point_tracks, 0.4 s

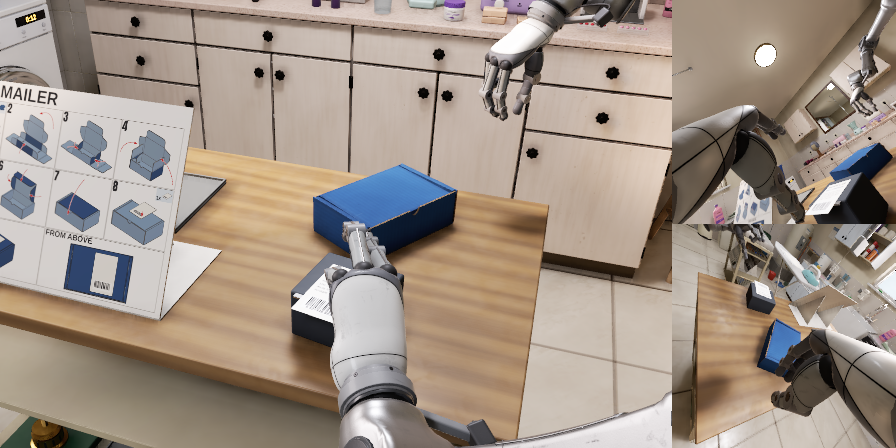R 300 -200 1170, -2 86 51, -89 22 -40, 22, tips 15 31 134, 26 69 135, 6 70 136, -11 43 72. L 27 73 714, -14 -6 99, 5 100 7, 104, tips 9 10 133, 25 -110 136, 7 -113 135, -10 -44 71. Base. Camera 1410, 1 -86 -51
0: (519.0, 38.3, 1.109)
1: (517.8, 105.6, 1.179)
2: (498.6, 109.4, 1.162)
3: (0.015, 0.031, 0.134)
4: (0.026, 0.069, 0.135)
5: (0.006, 0.070, 0.136)
6: (-0.011, 0.043, 0.072)
10: (384.4, 314.5, 0.596)
11: (363.8, 349.9, 0.718)
12: (357.9, 234.0, 0.710)
13: (0.009, 0.010, 0.133)
14: (0.025, -0.110, 0.136)
15: (0.007, -0.113, 0.135)
16: (-0.010, -0.044, 0.071)
base: (0.000, 0.000, 0.000)

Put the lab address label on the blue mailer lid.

0: (519.3, 38.1, 1.109)
1: (518.0, 105.6, 1.179)
2: (498.8, 109.3, 1.162)
3: (0.015, 0.032, 0.134)
6: (-0.011, 0.044, 0.071)
10: (383.8, 322.6, 0.605)
11: (361.9, 351.9, 0.727)
12: (355.4, 246.7, 0.719)
13: (0.010, 0.002, 0.134)
14: (0.025, -0.106, 0.136)
15: (0.007, -0.105, 0.135)
